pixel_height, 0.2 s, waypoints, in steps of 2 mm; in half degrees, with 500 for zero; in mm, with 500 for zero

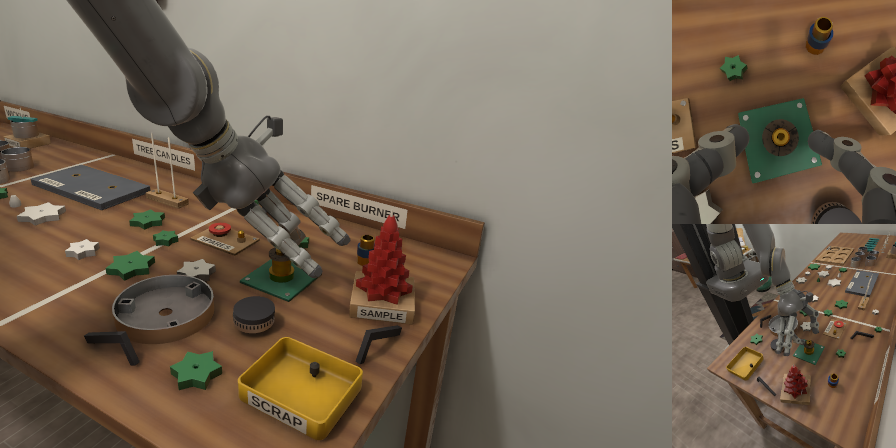R -76 342 685, 40 85 35, 69 -3 -72, 54, tips 0 -45 176, 30 122 159, 0 33 177, -30 120 161. Camera 1239, 2 43 90, 100 -5 0

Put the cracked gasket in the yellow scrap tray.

R278229447500500499504t500503500i500502498m500506502r500505496
